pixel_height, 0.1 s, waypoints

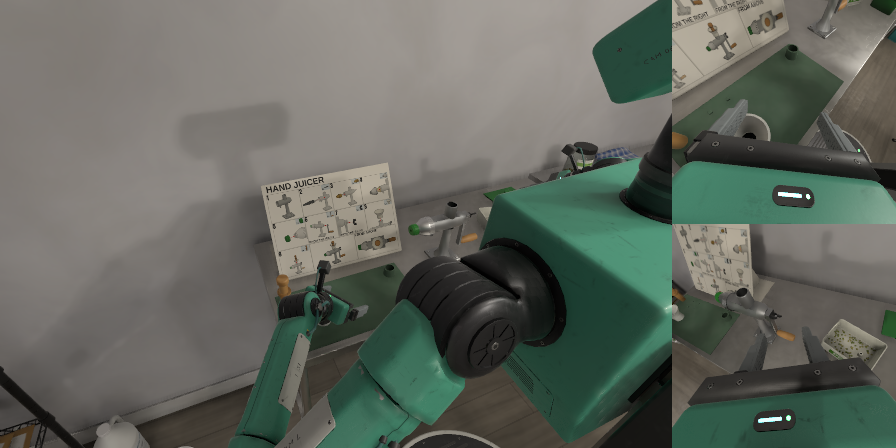R 527 547 854, -66 57 49, 59 -1 81, 52. L 16 701 606, 46 60 66, 82 1 -58, 104. Base. Camera 796, -1 60 80, 100 1 0

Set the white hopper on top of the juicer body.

R521194249500499499500 L316307098500501500500 B500500500
